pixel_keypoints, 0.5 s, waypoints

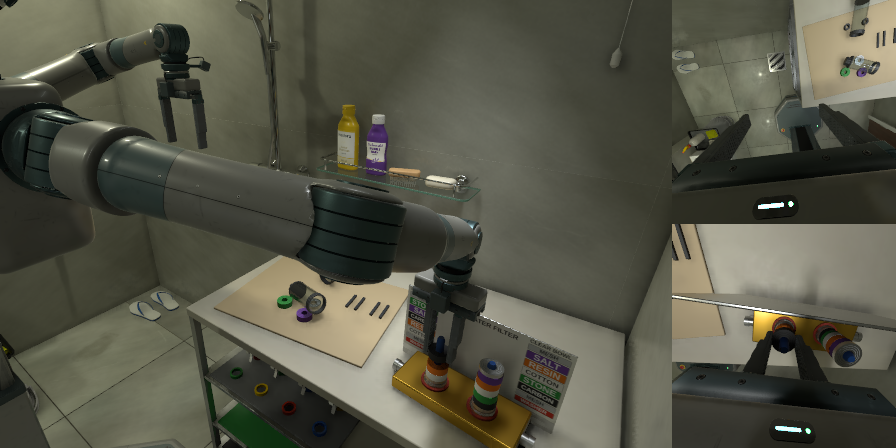R 214 260 791, -1 91 41, 75 28 -60, 40. L -421 -235 1081, -1 91 41, 82 24 -52, 128. Base. Camera 678, 1 -91 -41

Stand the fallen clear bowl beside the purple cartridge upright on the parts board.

R607625509585683514617710503 L344308500 B500500500
